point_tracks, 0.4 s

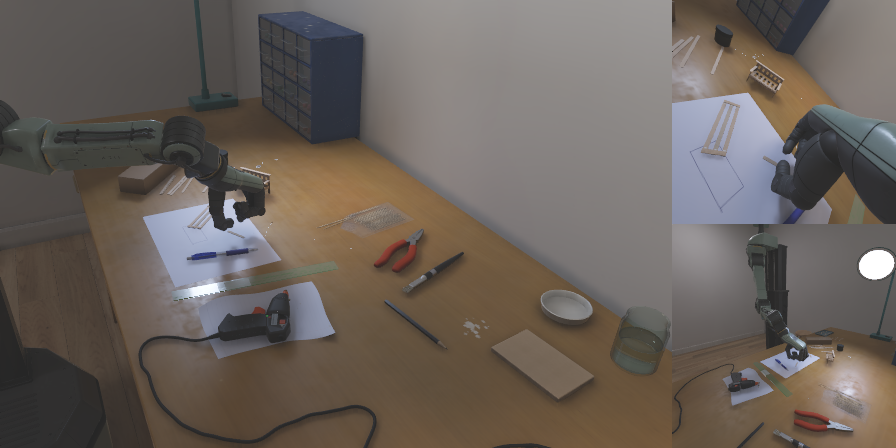R -208 3 1211, -2 87 49, 61 -38 69, 4, tips 22 39 128, 24 73 130, 7 53 89, -13 48 80. Camera 626, 2 -87 -49
0: (231.8, 172.3, 1.152)
1: (231.7, 226.8, 1.203)
2: (240.1, 222.4, 1.219)
3: (0.022, 0.039, 0.128)
4: (0.024, 0.073, 0.130)
5: (0.007, 0.053, 0.089)
6: (-0.013, 0.048, 0.080)

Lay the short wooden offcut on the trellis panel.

0: (232.6, 183.0, 1.164)
1: (232.6, 236.5, 1.215)
2: (240.9, 232.0, 1.232)
5: (0.007, 0.053, 0.090)
